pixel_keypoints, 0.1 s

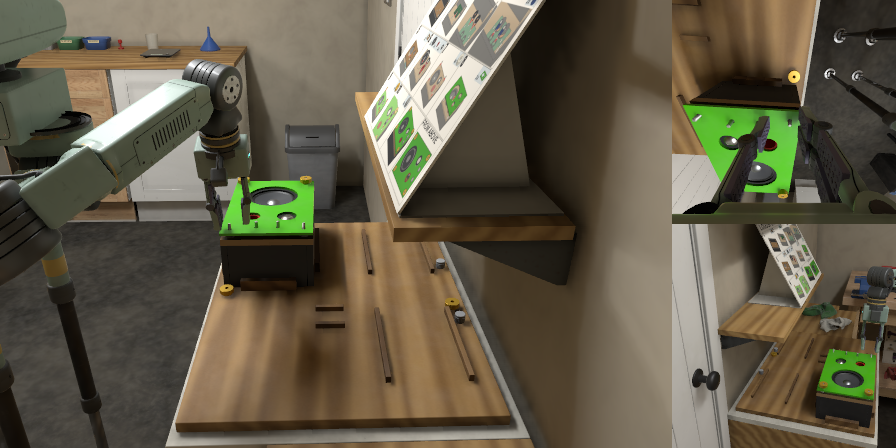R -186 -17 996, 0 79 62, -100 5 -6, 36. Base. Camera 590, 0 -90 -44

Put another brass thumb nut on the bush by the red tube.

R380435490404517492372518493 B500500500
